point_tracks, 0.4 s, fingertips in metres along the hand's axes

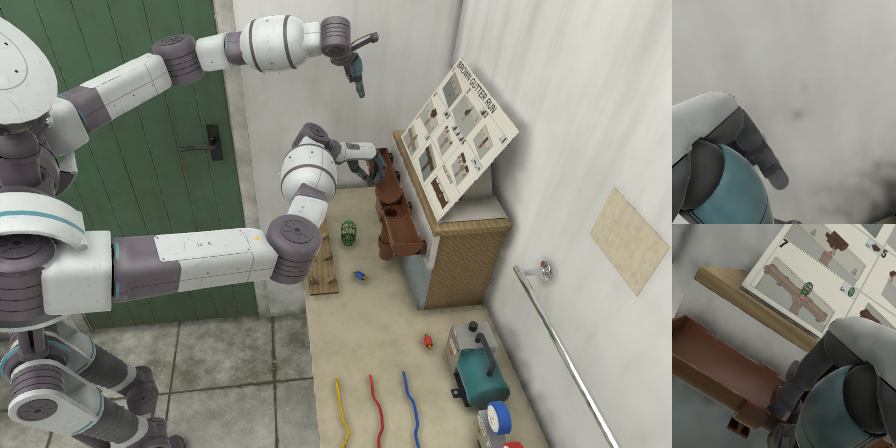R 113 -146 1506, 38 64 67, 91 -38 -15, 0, tips 22 47 153, 34 68 156, 10 67 155. L 73 -426 1509, 31 68 66, 12 66 -74, 19, tips 22 -31 153, 22 -85 155, 8 -54 93. Base. Camera 1161, 2 -75 -66
0: (358.0, 147.3, 1.426)
1: (368.3, 177.3, 1.508)
2: (374.2, 174.8, 1.505)
3 thumb: (0.022, 0.047, 0.153)
4 index: (0.034, 0.068, 0.156)
5 middle: (0.010, 0.067, 0.155)
10: (347.3, 51.3, 1.430)
11: (359.4, 89.5, 1.495)
12: (357.4, 83.8, 1.524)
13 thumb: (0.022, -0.031, 0.153)
14 index: (0.022, -0.085, 0.155)
15 middle: (0.008, -0.054, 0.093)
base: (0.000, 0.000, 0.000)

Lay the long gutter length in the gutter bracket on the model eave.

0: (357.9, 147.3, 1.426)
1: (367.6, 177.6, 1.508)
2: (374.8, 174.5, 1.504)
3 thumb: (0.022, 0.044, 0.152)
4 index: (0.034, 0.072, 0.155)
5 middle: (0.010, 0.071, 0.155)
10: (347.3, 51.3, 1.430)
11: (359.4, 89.4, 1.495)
12: (357.4, 83.8, 1.524)
14 index: (0.022, -0.086, 0.155)
